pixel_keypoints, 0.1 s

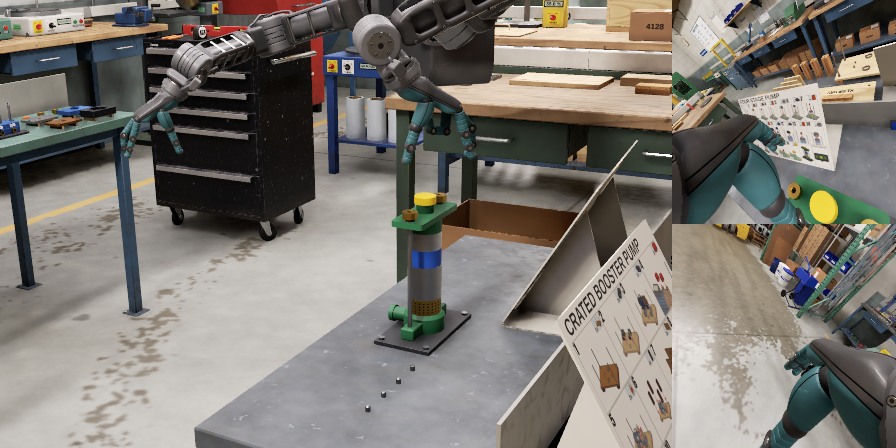R -425 -170 2104, 2 95 30, -97 9 -21, 96, tips 15 -12 123, 21 106 124, 4 106 125, -13 107 122. L 174 -118 1531, 2 95 30, -95 12 -30, 96, tips 15 11 123, 23 -104 125, 6 -106 126, -10 -40 66. Base. Camera 663, -2 -95 -30

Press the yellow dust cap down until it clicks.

R313313500t500500500 L624291491591403492654393492t500501500i500498500m500499500r500500499 B500500500
